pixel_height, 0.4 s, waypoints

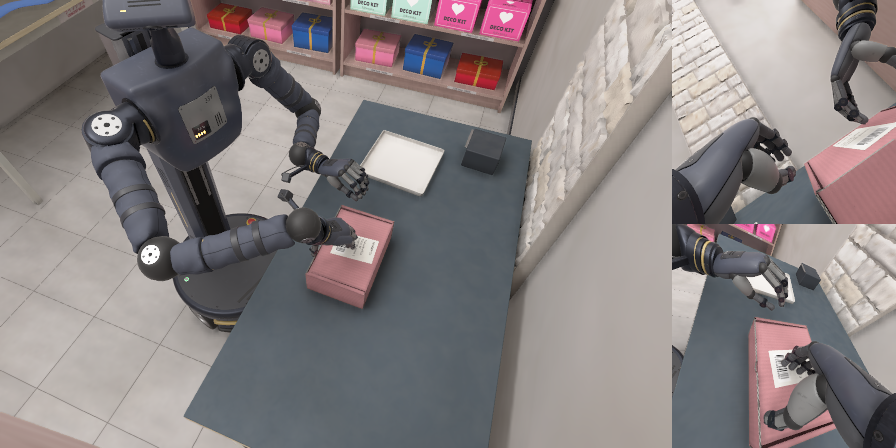R -11 869 589, -13 99 6, 81 7 59, 73, tips 15 3 124, 21 90 126, 4 92 126, -13 91 122, -28 92 108. L 68 863 755, 67 54 -52, -43 84 32, 14, tips 15 -32 124, 21 -61 125, 4 -62 125, -13 -62 122, -27 -64 109. Base. Camera 987, 1 80 60, 100 -1 0

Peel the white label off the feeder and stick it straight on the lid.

R326243118500500500499t500500500i500501500m500498500r500500500l500500500 L383185118496500492499t500500500i500500500m500500500r500500500l500500500 B500500500
